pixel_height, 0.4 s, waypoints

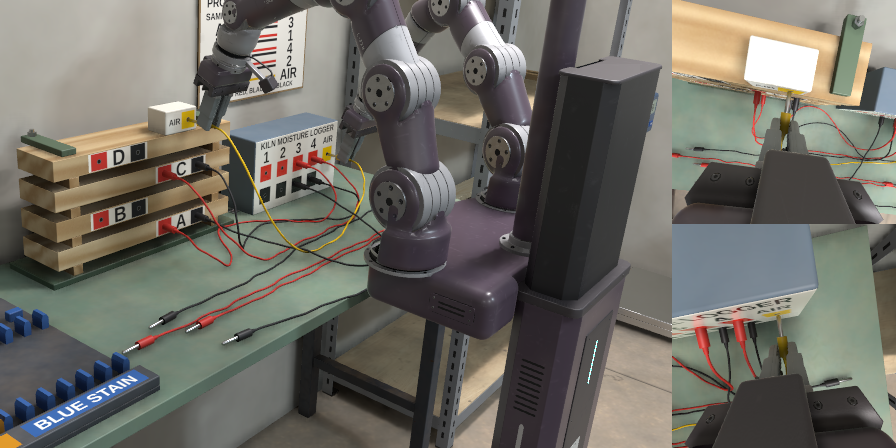R 65 549 1843, -29 93 21, 59 0 80, 13. L -208 391 1473, -30 93 22, 59 0 80, 13. Base. Camera 651, 3 37 93, 100 -7 0

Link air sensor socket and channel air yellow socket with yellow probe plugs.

R339153102500500500488 L201117261500500500488 B500500500
